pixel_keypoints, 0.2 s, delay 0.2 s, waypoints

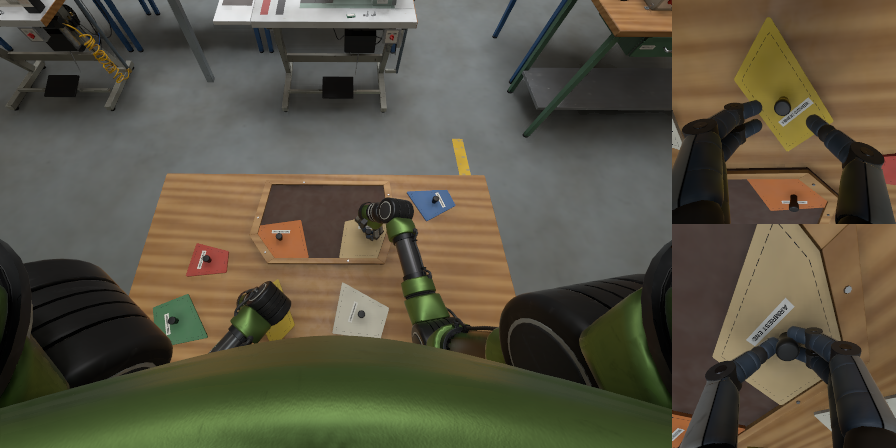R 113 28 964, 1 46 89, 76 58 -31, 8, tips 0 -13 145, 12 12 146, -12 12 146. L -206 259 815, 6 42 91, -98 -16 13, 48, tips 0 33 145, 12 -32 147, -12 -32 147. Base. Head 0 66. Camera 1781, 0 -41 -91

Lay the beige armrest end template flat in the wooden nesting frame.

R534486502528508500532513503t500503499i500496499m500497499 L420618513423624511441629512t500495500i500505500m500505500 B500500500 E501500
